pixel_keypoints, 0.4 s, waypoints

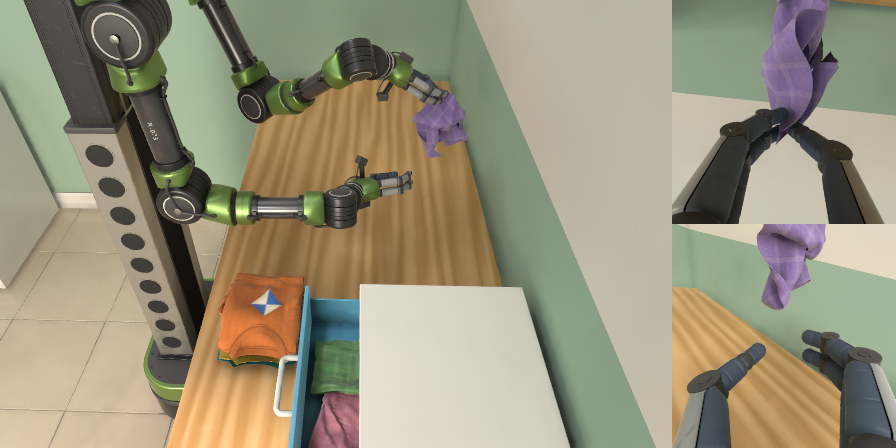R 161 -118 1295, 84 -29 46, 53 24 -81, 40, tips 0 -29 146, 12 28 146, -12 28 146. L 246 -311 1231, 87 41 27, 7 -66 75, 0, tips 0 7 147, 12 -4 147, -12 -5 148. Base. Camera 1765, -1 -74 -67

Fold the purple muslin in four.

R523441508558418497568421505t500512497i500491498m500492498 L559270496601303500601309500t500474484i500520489m500523488 B500500500
